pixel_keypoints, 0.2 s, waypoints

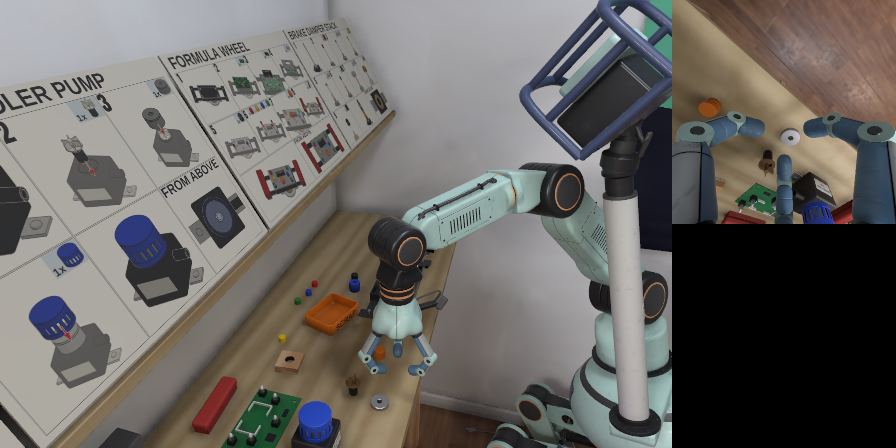R 113 263 898, 5 92 38, -13 39 -91, 46, tips 0 -31 133, 27 16 133, -26 16 133. Base. Camera 691, -4 -90 -43

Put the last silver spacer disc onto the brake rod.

R553655484551719485550754490t500501501i500500500m500500500 B500500500
